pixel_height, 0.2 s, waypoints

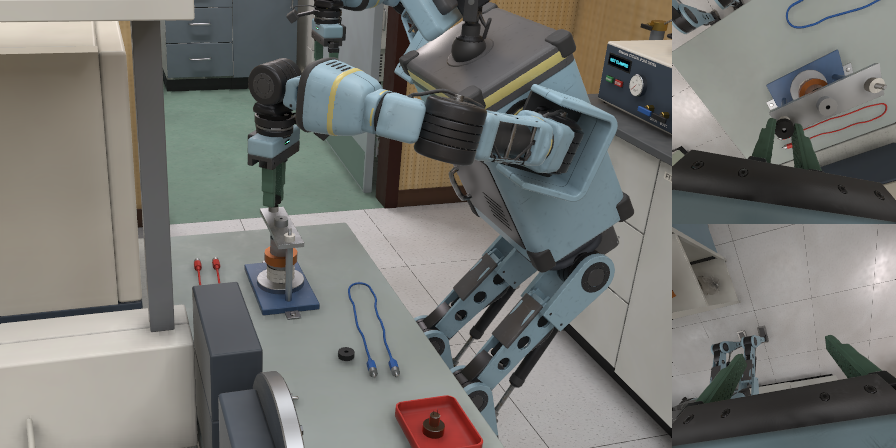R -6 501 2012, 0 100 0, -30 0 95, 110. L -88 563 1337, -1 100 0, -38 0 -92, 23. Base. Camera 716, 2 42 91, 100 -4 0

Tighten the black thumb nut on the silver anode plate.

R325070215500500500500 L274196154499559500490 B500500500
